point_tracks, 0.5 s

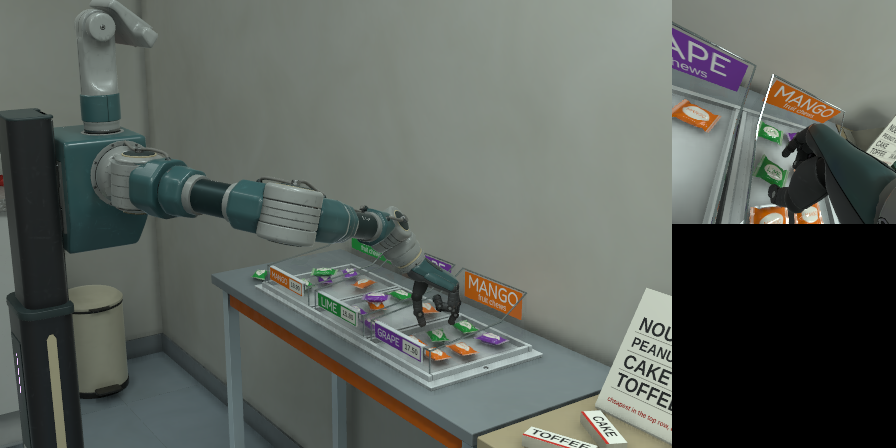R 201 190 1834, 1 96 27, 99 -4 11, 27, tips 14 18 124, 15 76 125, 7 43 74, -10 40 66, -21 40 59. Base. Camera 713, -1 -96 -26
0: (437.0, 260.9, 1.802)
1: (424.3, 319.0, 1.832)
2: (447.6, 317.7, 1.837)
3: (0.014, 0.018, 0.124)
4: (0.015, 0.076, 0.125)
5: (0.007, 0.043, 0.074)
6: (-0.010, 0.040, 0.066)
7: (-0.021, 0.040, 0.059)
base: (0.000, 0.000, 0.000)

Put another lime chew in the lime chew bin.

0: (437.8, 262.7, 1.802)
1: (424.9, 320.6, 1.832)
2: (448.4, 319.5, 1.836)
3: (0.015, 0.018, 0.124)
4: (0.015, 0.076, 0.126)
6: (-0.010, 0.041, 0.066)
7: (-0.021, 0.039, 0.059)
